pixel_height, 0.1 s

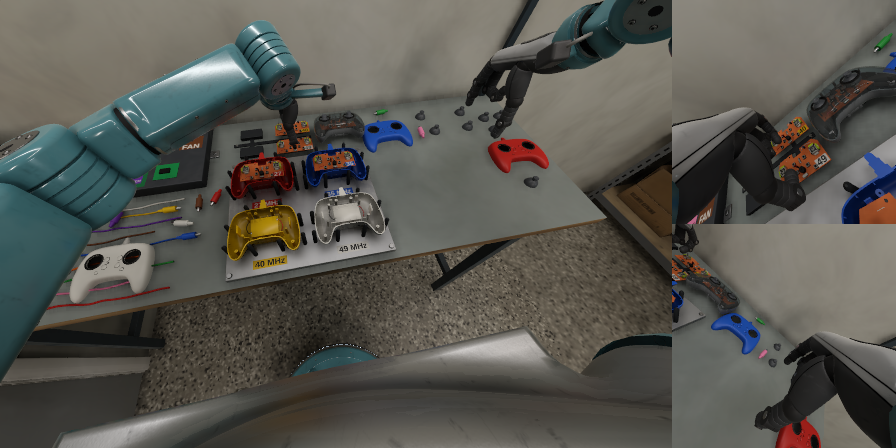R 278 259 392, 0 100 0, -19 0 98, 56, tips 15 -1 124, 15 95 126, 6 44 74. L -104 351 457, 0 100 0, 24 0 -97, 28, tips 16 -17 106, 16 -77 108, 6 -44 74. Base. Camera 400, 0 86 51, 100 0 0

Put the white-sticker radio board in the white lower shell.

R483113141500500500501t500500500i500500500m500500500 L291135039500502500500t500500500i499499500m500500500
